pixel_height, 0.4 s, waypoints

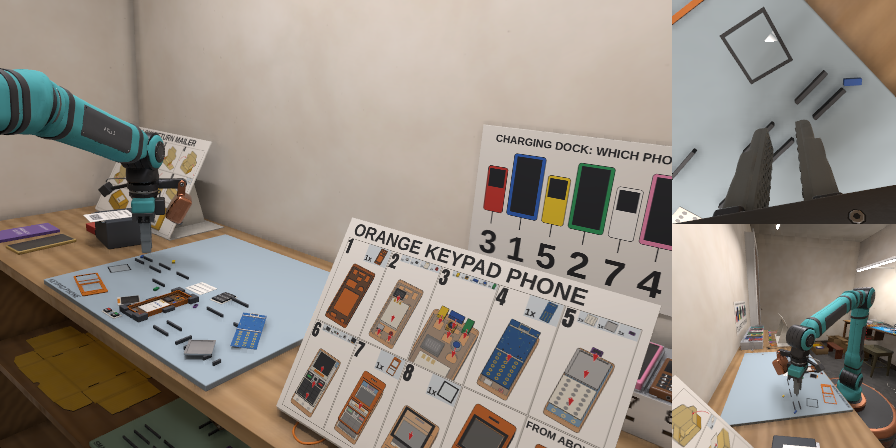R -423 431 1212, 1 100 0, -25 1 97, 19. Base. Camera 496, 1 28 96, 100 -5 0

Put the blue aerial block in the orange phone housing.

R137241052501520501500 B500500500
